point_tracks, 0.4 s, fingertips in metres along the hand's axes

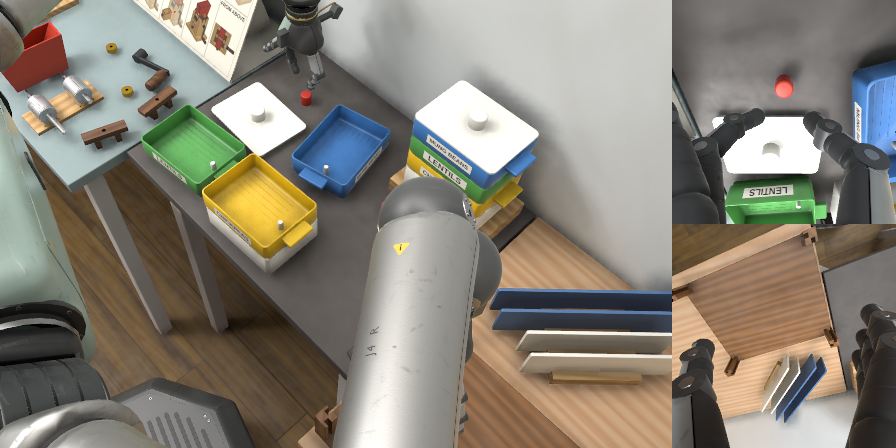R 99 166 760, -2 55 84, -47 -75 47, 126, tips 0 -75 145, 23 74 147, 0 74 147, -23 74 147. L -67 -304 1321, -3 55 84, 59 68 -43, 35, tips 0 27 145, 23 -99 132, 0 -25 147, -23 -100 131. Base. Camera 1028, 2 -55 -84
0: (435.5, 322.2, 0.659)
1: (454.4, 420.8, 0.725)
2: (388.1, 314.5, 0.794)
3 thumb: (0.000, -0.075, 0.145)
4 index: (0.023, 0.074, 0.147)
5 middle: (0.000, 0.074, 0.147)
6 ring: (-0.023, 0.074, 0.147)
10: (301.2, 26.4, 1.221)
11: (309.9, 81.5, 1.310)
12: (294.5, 65.9, 1.333)
13 thumb: (0.000, 0.027, 0.145)
14 index: (0.023, -0.099, 0.132)
15 middle: (0.000, -0.025, 0.147)
16 ring: (-0.023, -0.100, 0.131)
base: (0.000, 0.000, 0.000)

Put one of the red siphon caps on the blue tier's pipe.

0: (435.7, 322.6, 0.659)
1: (454.4, 421.2, 0.725)
2: (388.2, 314.7, 0.794)
10: (301.5, 26.3, 1.224)
11: (310.5, 80.7, 1.314)
12: (294.6, 65.2, 1.337)
13 thumb: (0.000, 0.028, 0.145)
14 index: (0.023, -0.103, 0.129)
16 ring: (-0.023, -0.103, 0.128)
